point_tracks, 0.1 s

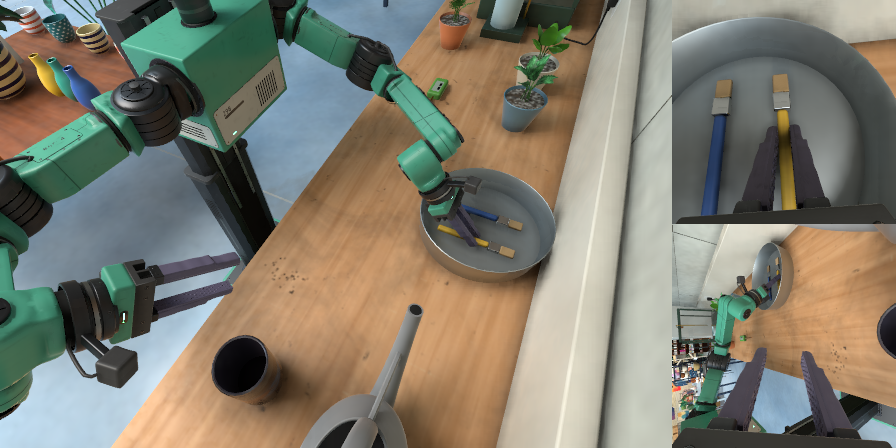R -148 68 456, 67 -14 73, -34 82 46, 40. L 306 30 760, 63 66 41, -48 75 -47, 13. Camera 1584, -8 -57 -82
0: (124.2, 301.3, 0.368)
1: (229.0, 256.5, 0.442)
2: (220.6, 290.2, 0.470)
10: (444.8, 199.5, 0.711)
11: (469.7, 242.1, 0.753)
12: (474.0, 230.8, 0.768)

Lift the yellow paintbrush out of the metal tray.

0: (125.7, 300.9, 0.369)
1: (230.0, 256.3, 0.443)
2: (221.5, 289.9, 0.471)
10: (445.1, 198.0, 0.709)
11: (470.9, 238.8, 0.752)
12: (473.5, 231.9, 0.762)
